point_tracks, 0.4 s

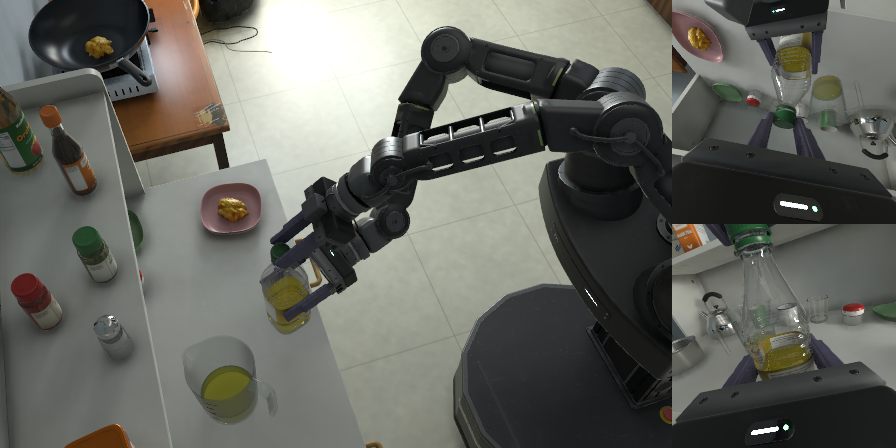R -108 139 1363, -81 56 -16, -56 -68 47, 72. L -93 46 1246, -69 53 49, 22 80 -56, 35. Camera 2048, -1 -57 -82
0: (329.3, 260.9, 1.382)
1: (290.5, 315.2, 1.341)
2: (264.7, 279.5, 1.385)
10: (328.8, 212.4, 1.188)
11: (283.8, 263.2, 1.231)
12: (278.1, 236.9, 1.262)

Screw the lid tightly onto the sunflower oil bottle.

0: (329.2, 260.6, 1.382)
1: (289.6, 313.8, 1.342)
2: (265.4, 280.4, 1.384)
10: (326.6, 238.8, 1.162)
11: (279.3, 255.9, 1.244)
12: (284.0, 246.6, 1.255)
